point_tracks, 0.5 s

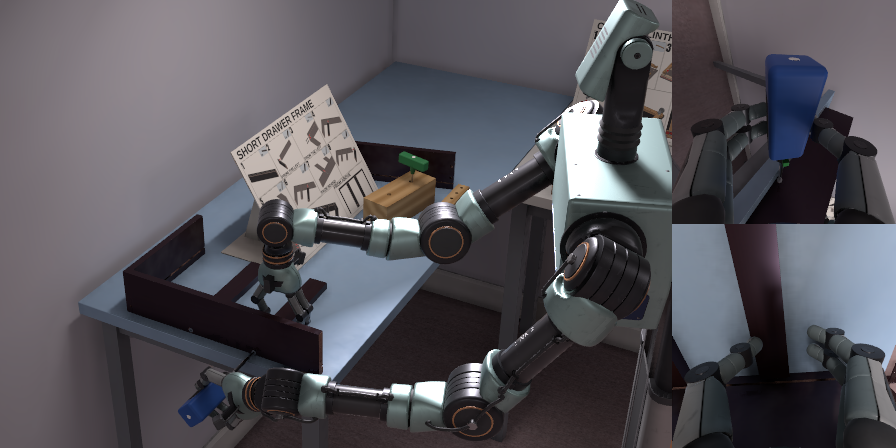R -107 197 2103, 2 85 53, 88 24 -42, 49, tips 0 -33 145, 12 33 147, -12 34 146. L -231 321 1940, -62 17 77, -49 -84 -21, 36, tips 0 29 146, 12 -24 144, -12 -23 144. Base. Camera 1270, 0 -86 -51
0: (278.2, 272.1, 2.040)
1: (266.5, 317.0, 2.118)
2: (296.2, 326.6, 2.089)
3: (0.000, -0.033, 0.145)
4: (0.012, 0.033, 0.147)
5: (-0.012, 0.034, 0.146)
10: (245.5, 394.4, 1.848)
11: (201.6, 385.2, 1.934)
12: (217.2, 409.6, 1.946)
13: (0.000, 0.029, 0.146)
14: (0.012, -0.024, 0.144)
15: (-0.012, -0.023, 0.144)
base: (0.000, 0.000, 0.000)

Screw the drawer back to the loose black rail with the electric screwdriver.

0: (279.1, 285.3, 2.057)
1: (271.3, 331.3, 2.134)
2: (303.4, 338.8, 2.099)
3: (0.000, -0.039, 0.148)
4: (0.012, 0.034, 0.147)
5: (-0.012, 0.034, 0.147)
10: (246.5, 393.8, 1.856)
11: (204.8, 386.3, 1.944)
12: (215.7, 403.8, 1.953)
13: (0.000, -0.014, 0.123)
14: (0.012, 0.005, 0.135)
15: (-0.012, 0.005, 0.135)
